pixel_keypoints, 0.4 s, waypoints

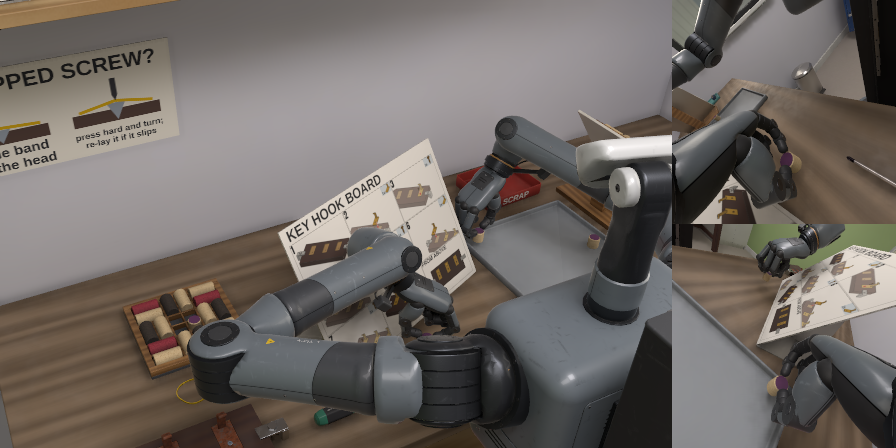R 300 17 1651, -1 80 60, -81 34 -47, 9, tips 18 28 107, 25 62 108, 6 44 71, -13 40 63. L 166 204 1393, -1 80 60, -100 5 -8, 9, tips 18 -28 108, 25 -61 109, 6 -44 71, -13 -40 63. Base. Camera 1793, 1 -80 -60

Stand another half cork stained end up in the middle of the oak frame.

R654421466651491466643496468t500506498i499493498m500500495r500500496 L588537450576618453588618453t500495498i499508497m500500495r500500496 B500500500
